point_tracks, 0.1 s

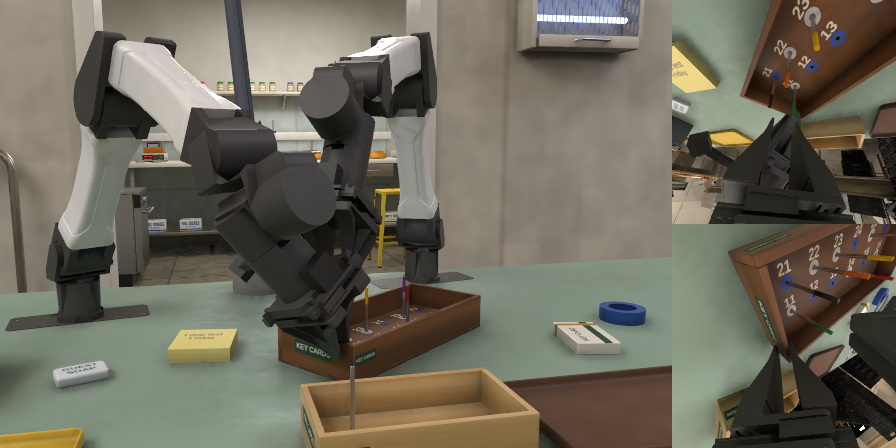R 0 133 648, 62 73 28, 54 -66 53, 15. L 2 69 699, -17 94 -31, 92 4 -39, 26. Camera 262, -1 -99 -14
0: (263.2, 265.6, 0.615)
1: (325.8, 356.3, 0.639)
2: (343.3, 331.7, 0.657)
10: (353.4, 188.4, 0.736)
11: (355.0, 283.1, 0.690)
12: (319.4, 280.0, 0.708)

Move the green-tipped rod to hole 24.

0: (262.8, 265.9, 0.615)
1: (325.7, 356.2, 0.639)
2: (342.8, 332.1, 0.657)
10: (363.2, 194.8, 0.730)
11: (361.7, 289.8, 0.682)
12: (326.4, 286.2, 0.702)
